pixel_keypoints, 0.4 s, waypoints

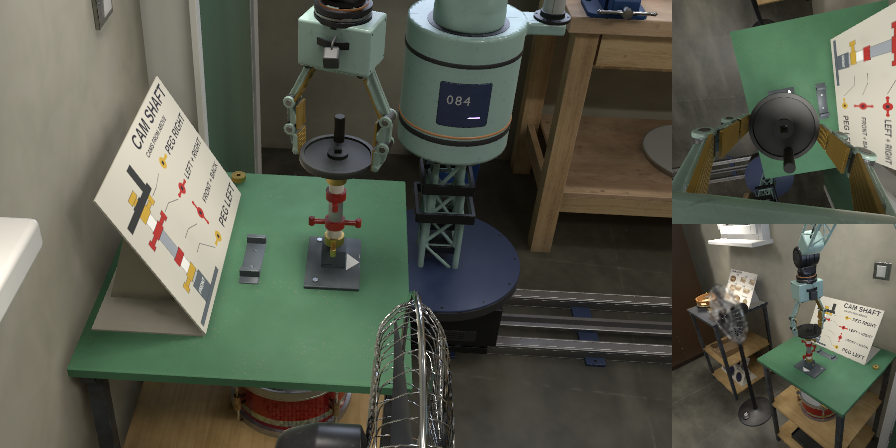R 3 -124 1417, -3 81 59, -93 -23 27, 129. Camera 979, 3 -81 -59

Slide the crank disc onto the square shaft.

R503302504539409505464384503
